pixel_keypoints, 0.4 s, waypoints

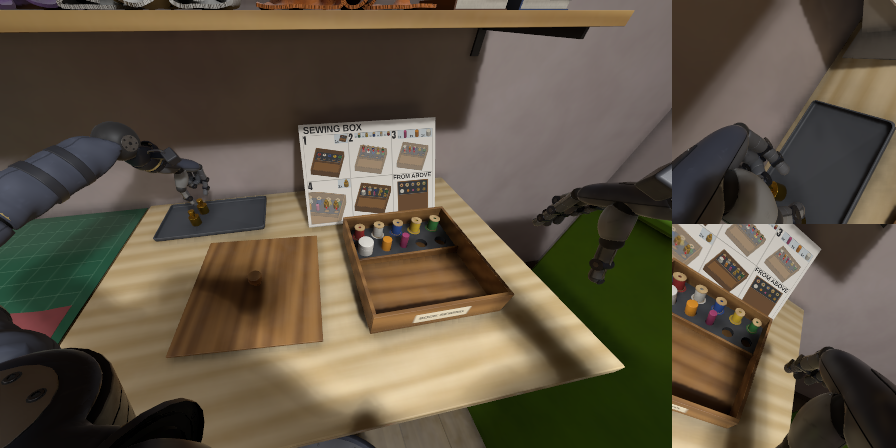R 363 32 374, 0 75 67, 0 -67 75, 96, tips 15 -12 123, 21 106 124, 4 106 125, -13 107 122, -28 104 102. L -385 -80 669, 0 75 66, -30 63 -71, 19, tips 15 -23 124, 16 -70 125, 6 -44 74, -10 -40 66, -21 -39 60. Base. Head 20 42. Camera 1310, 0 -74 -67

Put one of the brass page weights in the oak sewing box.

R790429500758574499705493500 L330408538343471532355457539t500500500i500500500m500500500r500500500l500500500 B500500499 E499504
